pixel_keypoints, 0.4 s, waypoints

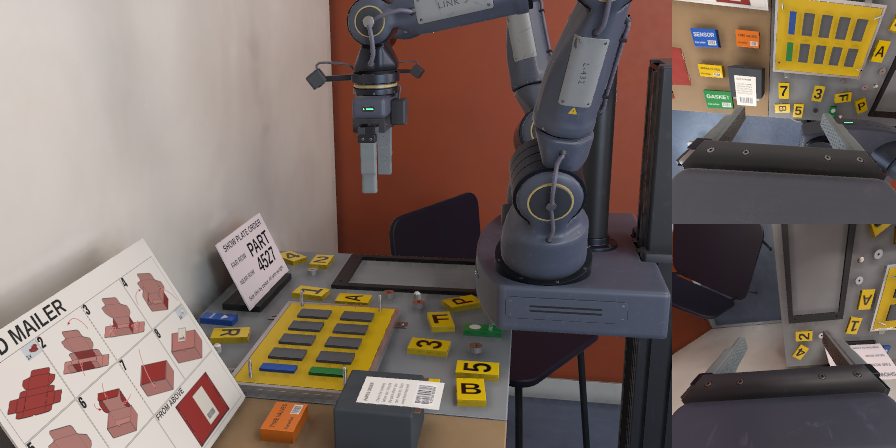R 107 -209 1804, 4 96 28, -24 28 -93, 110. L 62 -73 1155, 4 96 28, 24 -28 93, 110. Base. Camera 1413, -4 -96 -28

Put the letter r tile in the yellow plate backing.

R544287500550358500540373500 L539304500549412500533440500 B523510508
